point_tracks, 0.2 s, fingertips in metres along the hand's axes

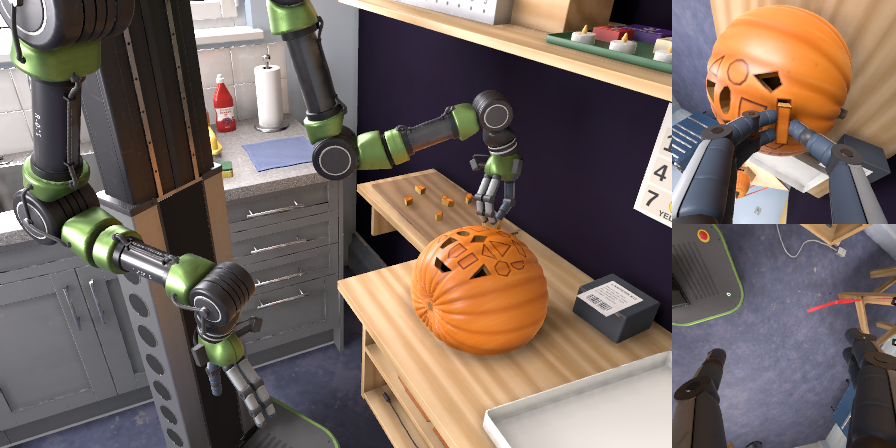R -169 307 872, 23 93 30, 70 6 -71, 126, tips 0 -75 146, 12 74 147, -12 74 147. L 353 -14 1121, -15 98 10, 82 7 57, 10, tips 0 12 145, 12 -15 145, -12 -14 146. Base. Camera 778, -1 -86 -52
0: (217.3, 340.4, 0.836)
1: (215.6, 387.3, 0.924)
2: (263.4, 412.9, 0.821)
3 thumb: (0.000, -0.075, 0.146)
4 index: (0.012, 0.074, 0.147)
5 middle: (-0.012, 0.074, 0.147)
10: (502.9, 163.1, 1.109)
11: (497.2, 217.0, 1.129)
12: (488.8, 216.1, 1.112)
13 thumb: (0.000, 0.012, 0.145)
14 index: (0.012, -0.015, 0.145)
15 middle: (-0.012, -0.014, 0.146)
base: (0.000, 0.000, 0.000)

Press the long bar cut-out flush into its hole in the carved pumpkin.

0: (217.3, 340.4, 0.836)
1: (215.5, 387.3, 0.924)
2: (263.4, 412.9, 0.820)
10: (502.5, 166.0, 1.110)
11: (495.4, 219.7, 1.128)
12: (489.7, 219.1, 1.116)
13 thumb: (0.000, 0.005, 0.142)
14 index: (0.012, -0.009, 0.143)
15 middle: (-0.012, -0.008, 0.143)
